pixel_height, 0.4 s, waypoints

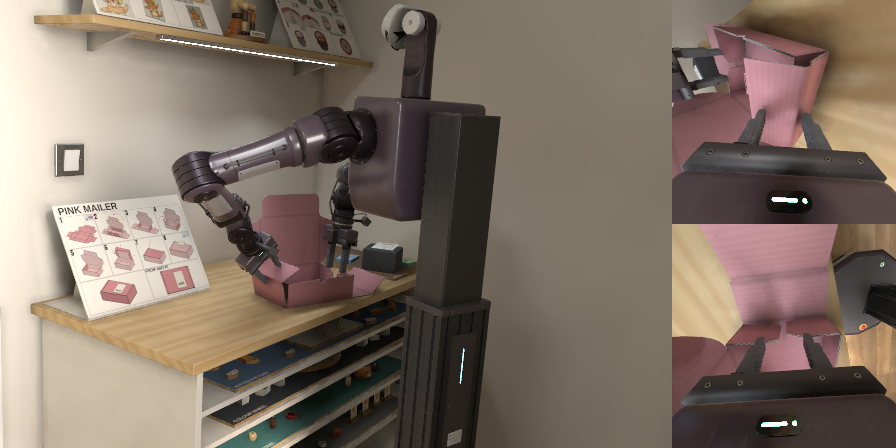R 34 489 1998, -7 100 -5, 61 1 -79, 55. L -154 480 1844, 36 69 63, -56 70 -45, 52. Base. Camera 569, 1 18 98, 100 -7 0

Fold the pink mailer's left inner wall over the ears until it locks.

R336268071499500499501 L275272084495497514500 B500500500
